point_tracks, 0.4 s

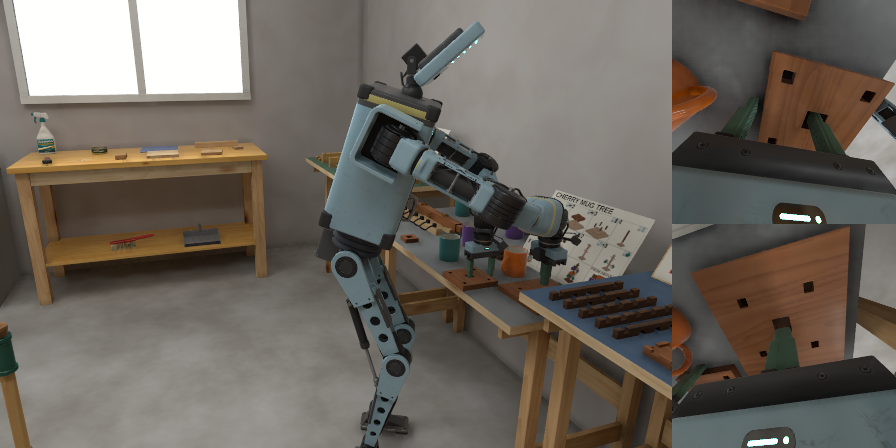R 657 180 1598, 1 95 30, 31 28 -91, 0. L 500 177 1760, 0 95 30, -95 9 -30, 70. Base. Camera 706, 0 -96 -29
0: (548.1, 244.4, 1.562)
1: (541.3, 279.0, 1.608)
2: (545.7, 281.4, 1.589)
10: (481.9, 241.5, 1.725)
11: (467.6, 275.7, 1.747)
12: (490.0, 272.5, 1.774)
base: (0.000, 0.000, 0.000)

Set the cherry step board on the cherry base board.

0: (548.1, 244.3, 1.562)
1: (541.4, 278.9, 1.608)
2: (545.7, 281.4, 1.589)
10: (481.9, 242.2, 1.725)
11: (467.6, 276.4, 1.748)
12: (489.9, 273.2, 1.775)
